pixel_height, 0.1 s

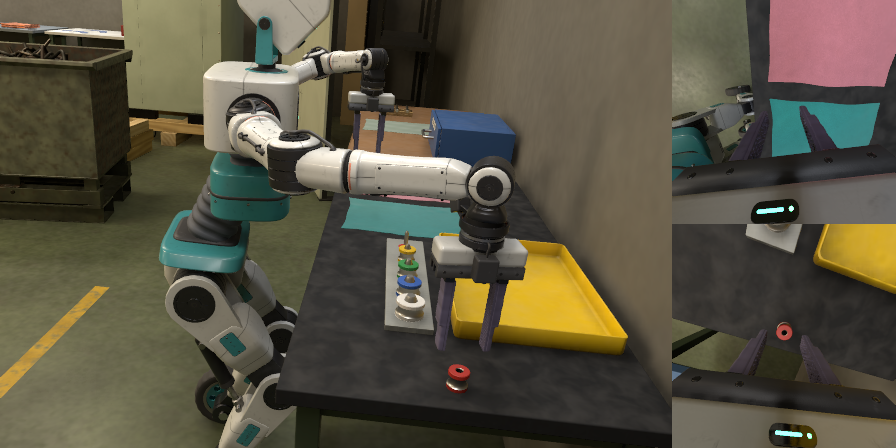R 230 482 775, 0 100 1, 100 0 7, 59. L 119 416 1680, 0 100 0, 100 0 7, 55. Base. Camera 567, 2 36 93, 100 -7 0

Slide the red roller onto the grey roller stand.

R463341085499500500500 L366149152 B500500500
